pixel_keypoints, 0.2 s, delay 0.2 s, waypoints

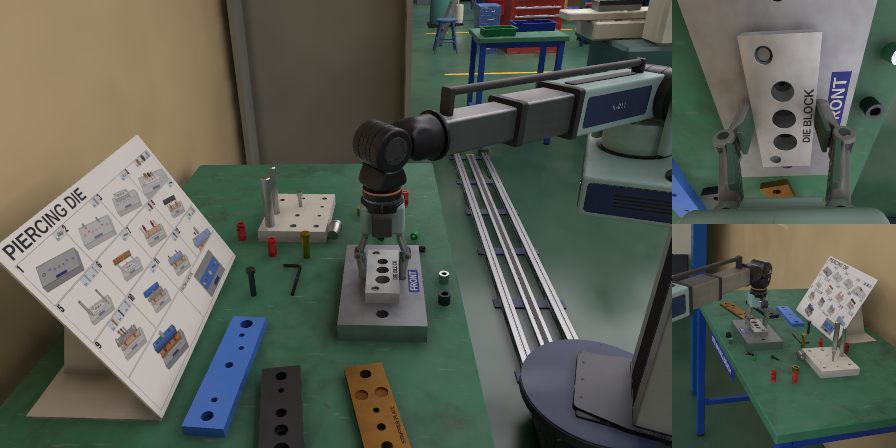R 81 81 925, 5 89 46, 100 0 -10, 56. Base. Camera 556, -4 -89 -46

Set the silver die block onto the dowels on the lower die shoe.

R545476500521567501570569500 B500500500
